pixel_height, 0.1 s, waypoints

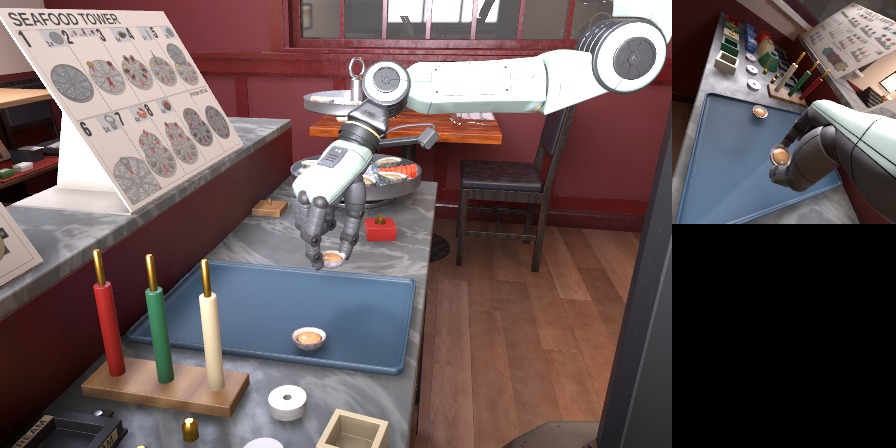R -8 327 724, -3 100 -2, -72 -4 -69, 20, tips 20 29 149, 20 82 150, 8 53 77, -13 50 69. Base. Camera 404, 0 36 93, 100 0 0

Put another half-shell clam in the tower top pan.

R340205130498514501485t501507499i501493499m500500499r500501499
